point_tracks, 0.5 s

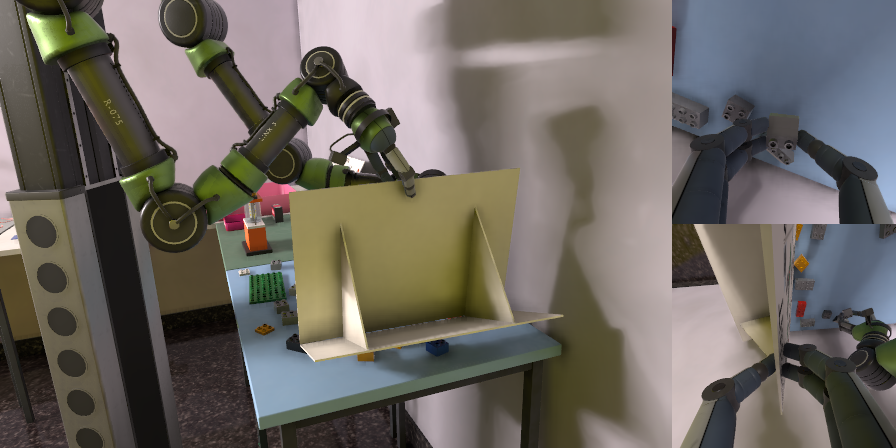R 121 -62 804, 52 77 37, -31 -23 92, 0, tips 0 -11 144, 12 6 146, -12 3 144. L 234 127 1160, 27 92 27, -57 -8 82, 25, tips 0 20 144, 12 -23 146, -12 -23 147. Base. Camera 492, -6 -96 -26
0: (370.7, 128.7, 0.760)
1: (407.6, 188.2, 0.795)
2: (402.4, 186.4, 0.813)
3: (0.000, -0.011, 0.144)
4: (0.012, 0.006, 0.146)
5: (-0.012, 0.003, 0.144)
10: (418.4, 229.5, 1.127)
11: (422.3, 272.3, 1.178)
12: (435.6, 275.3, 1.141)
13: (0.000, 0.020, 0.144)
14: (0.012, -0.023, 0.146)
15: (-0.012, -0.023, 0.147)
base: (0.000, 0.000, 0.000)

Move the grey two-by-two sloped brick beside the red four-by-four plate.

0: (370.4, 128.2, 0.760)
1: (407.3, 187.8, 0.795)
2: (402.2, 186.0, 0.813)
3: (0.000, 0.000, 0.140)
4: (0.012, -0.002, 0.142)
5: (-0.012, -0.006, 0.140)
10: (376.6, 229.3, 1.154)
11: (396.8, 270.4, 1.181)
12: (407.2, 264.7, 1.173)
13: (0.000, -0.003, 0.134)
14: (0.012, -0.003, 0.140)
15: (-0.012, -0.002, 0.139)
